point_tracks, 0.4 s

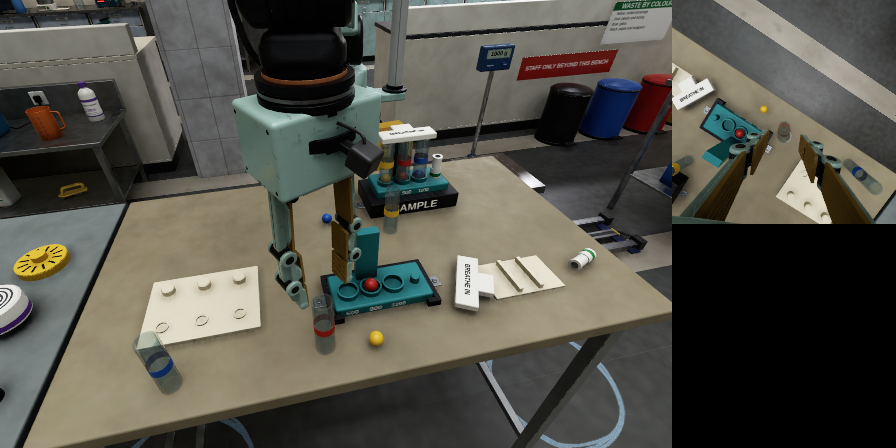R -21 70 475, 3 79 62, -80 39 -46, 60. Base. Camera 1369, -2 -79 -61
0: (313.7, 201.5, 0.401)
1: (342.7, 261.9, 0.493)
2: (294.2, 289.1, 0.456)
base: (0.000, 0.000, 0.000)

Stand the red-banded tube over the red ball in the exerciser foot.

0: (314.5, 211.1, 0.408)
1: (342.8, 269.0, 0.500)
2: (295.0, 296.2, 0.463)
